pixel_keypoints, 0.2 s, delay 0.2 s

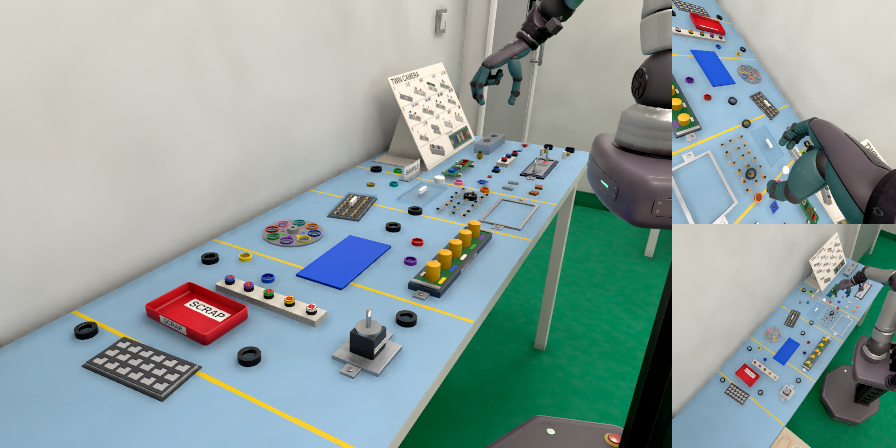R 382 -298 1283, 0 92 40, -100 -4 9, 55, tips 15 12 124, 23 81 126, 6 83 125, -10 40 66, -22 39 60. Base. Camera 517, 0 -91 -41

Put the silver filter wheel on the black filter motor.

R616278485624356490599356482t500509500i500492500m500490500r500500501l500500500
